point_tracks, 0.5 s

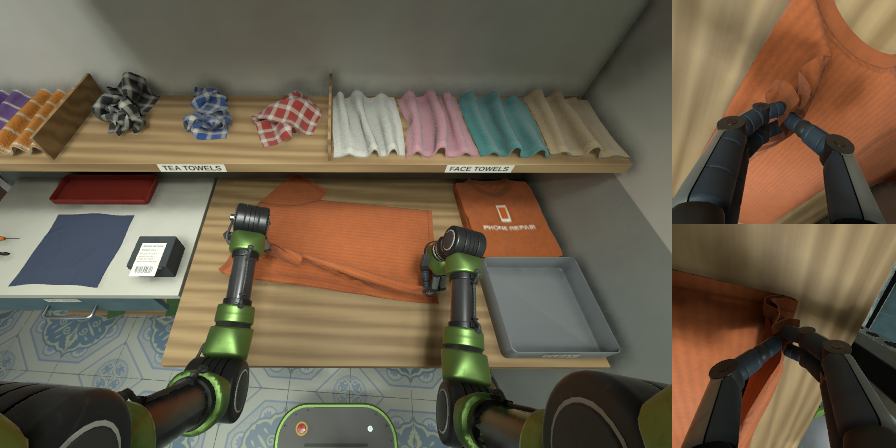R 269 187 898, -4 81 58, 23 58 -78, 0, tips 0 -10 145, 12 6 147, -12 5 146. L -222 68 934, 0 58 82, -39 -75 53, 0, tips 0 7 145, 12 -6 147, -12 -5 147. Base. Head 0 54. Camera 901, 0 -58 -82
0: (437.0, 256.2, 0.828)
1: (425.8, 284.5, 0.906)
2: (429.0, 289.5, 0.890)
3: (0.000, -0.010, 0.145)
4: (0.012, 0.006, 0.147)
5: (-0.012, 0.005, 0.146)
10: (253.1, 222.6, 0.836)
11: (261.0, 242.9, 0.939)
12: (262.8, 248.1, 0.929)
13: (0.000, 0.007, 0.145)
14: (0.012, -0.006, 0.147)
15: (-0.012, -0.005, 0.147)
base: (0.000, 0.000, 0.000)
head: (-0.001, 0.951)

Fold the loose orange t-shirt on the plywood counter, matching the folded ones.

0: (439.3, 263.5, 0.797)
1: (427.1, 287.9, 0.885)
2: (430.1, 293.6, 0.871)
3: (0.000, 0.023, 0.123)
4: (0.012, -0.022, 0.131)
5: (-0.012, -0.021, 0.131)
10: (245.3, 234.5, 0.779)
11: (254.2, 254.8, 0.882)
12: (256.0, 260.5, 0.872)
13: (0.000, -0.027, 0.122)
14: (0.012, 0.022, 0.130)
15: (-0.012, 0.022, 0.130)
head: (0.000, 0.951)
